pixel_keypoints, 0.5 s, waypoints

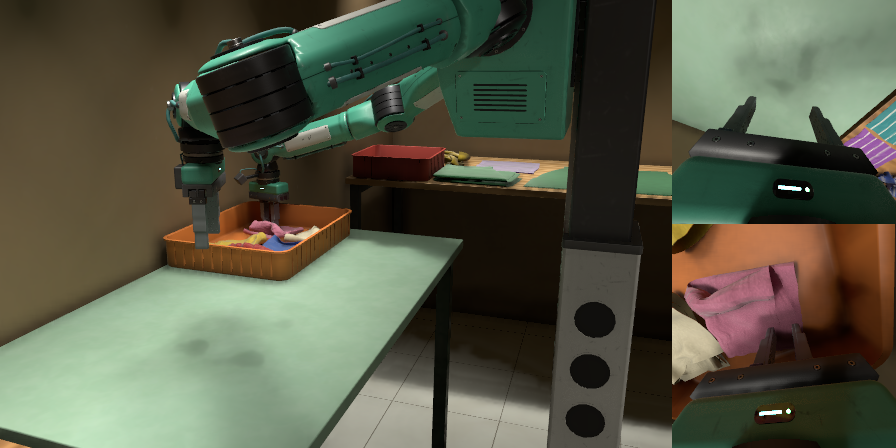R -184 1 1839, 3 97 24, -79 -12 60, 24. L -210 16 1072, 1 97 26, -2 26 -97, 80. Base. Camera 489, -1 -97 -26

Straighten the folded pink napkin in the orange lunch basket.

R432437501439501502430499499 L368406500365527501378501500 B501500500
